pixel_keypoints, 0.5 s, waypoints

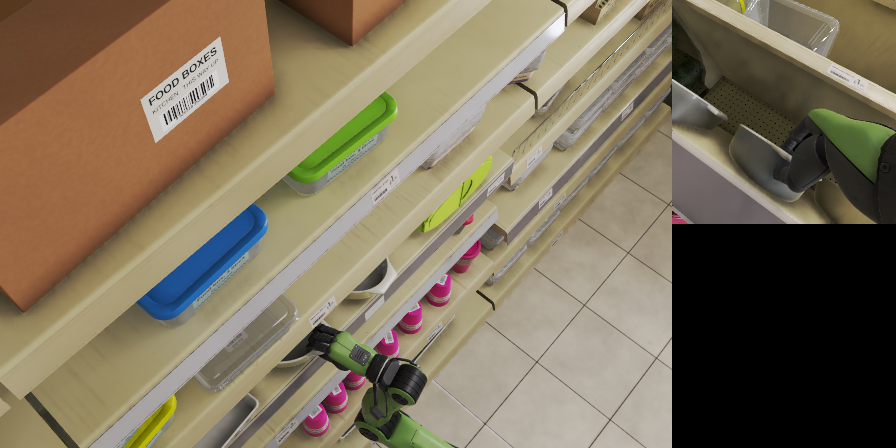R -47 274 1628, -70 -3 71, -52 -66 -54, 5, tips 16 36 123, 20 57 124, 5 56 125, -12 63 121. Camera 1579, -1 -52 -86

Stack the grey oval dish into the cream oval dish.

R518689487480680486475673488t506539477i499477488m500488493r500494498
